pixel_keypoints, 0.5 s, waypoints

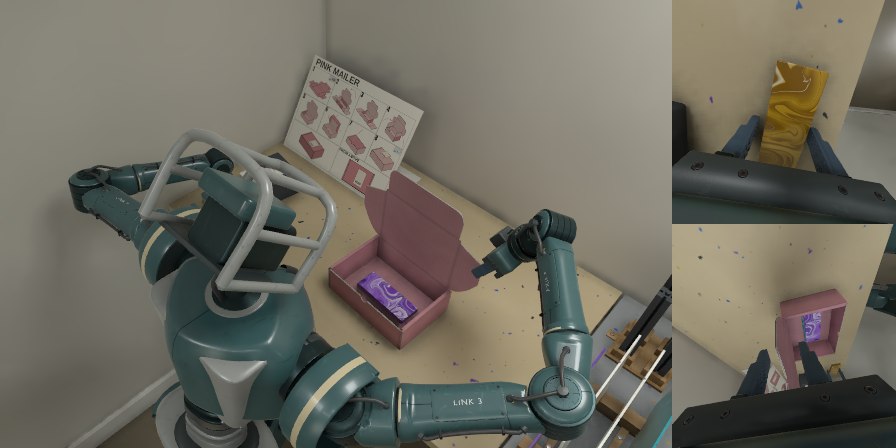R 309 86 1119, -31 36 88, -75 48 -46, 41. L -296 -8 1509, -1 70 72, -79 43 -44, 66. Base. Camera 1089, 1 -70 -71

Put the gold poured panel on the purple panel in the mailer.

R683532500657549500639571500 L387446500382501503403487497 B500500500
